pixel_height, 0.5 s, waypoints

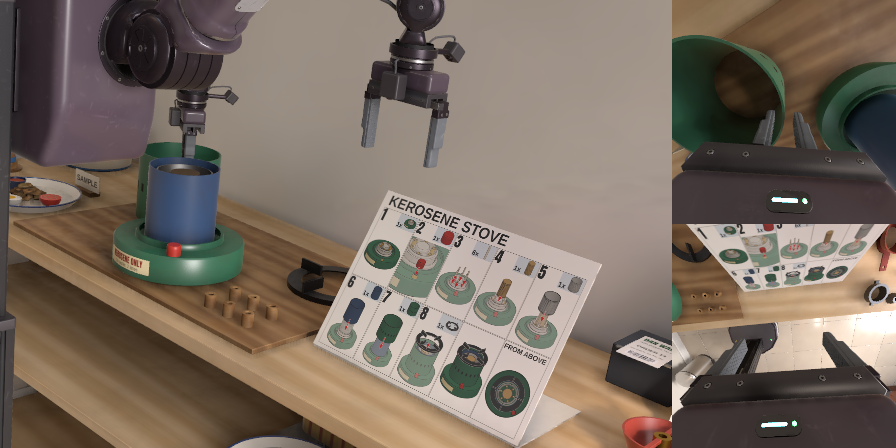R 131 304 1404, 0 100 0, 73 0 -69, 110. L -263 533 2084, 0 100 0, 28 0 -96, 26. Base. Camera 703, 4 29 96, 99 -12 0

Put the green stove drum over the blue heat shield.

R398148399 L185165156500500500500 B500500500
